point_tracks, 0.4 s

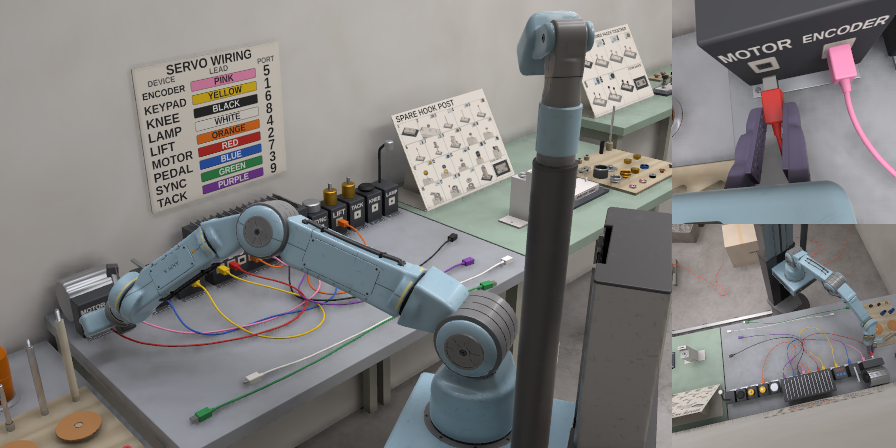R -488 211 1638, -49 34 80, 76 -29 59, 16. Base. Camera 1705, -3 -91 -41
0: (124.1, 306.2, 1.542)
1: (101.6, 323.5, 1.628)
2: (117.0, 317.4, 1.649)
base: (0.000, 0.000, 0.000)

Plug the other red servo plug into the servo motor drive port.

0: (121.7, 306.5, 1.542)
1: (102.7, 322.5, 1.632)
2: (111.3, 319.1, 1.644)
